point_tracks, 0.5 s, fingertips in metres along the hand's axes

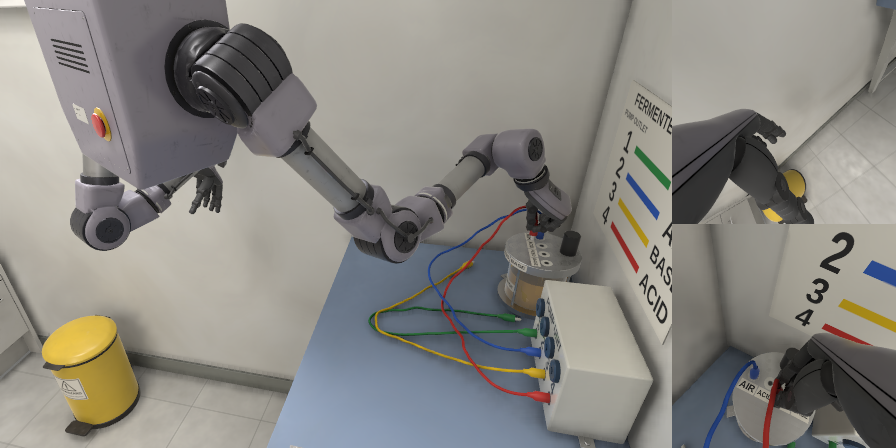R 445 3 978, -4 68 73, 97 21 -14, 1, tips 12 35 126, 21 58 128, 5 44 122, -12 43 56, -28 41 51. L -361 -42 1212, -29 95 15, -22 8 -97, 96, tips 15 12 123, 26 -105 124, 5 -106 125, -16 -106 122, -40 -102 103. Base. Camera 713, -4 -86 -50
0: (558.3, 183.7, 0.890)
1: (531.2, 223.3, 0.979)
2: (540.9, 225.3, 0.976)
3 thumb: (0.012, 0.035, 0.126)
4 index: (0.021, 0.058, 0.128)
5 middle: (0.005, 0.044, 0.122)
6 ring: (-0.012, 0.043, 0.056)
7 little: (-0.028, 0.041, 0.051)
10: (214.2, 165.4, 1.194)
11: (192.1, 208.7, 1.155)
12: (213.8, 206.7, 1.268)
13 thumb: (0.015, 0.012, 0.123)
14 index: (0.026, -0.105, 0.124)
15 middle: (0.005, -0.106, 0.125)
16 ring: (-0.016, -0.106, 0.122)
17 little: (-0.040, -0.102, 0.103)
base: (0.000, 0.000, 0.000)

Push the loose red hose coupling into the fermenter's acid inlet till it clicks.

0: (546.3, 185.4, 0.902)
1: (518.8, 228.4, 0.980)
2: (527.0, 228.4, 0.984)
3 thumb: (0.017, 0.057, 0.118)
4 index: (0.020, 0.040, 0.122)
5 middle: (0.005, 0.042, 0.121)
6 ring: (-0.012, 0.044, 0.056)
10: (214.2, 165.4, 1.194)
11: (192.1, 208.7, 1.155)
12: (213.8, 206.6, 1.268)
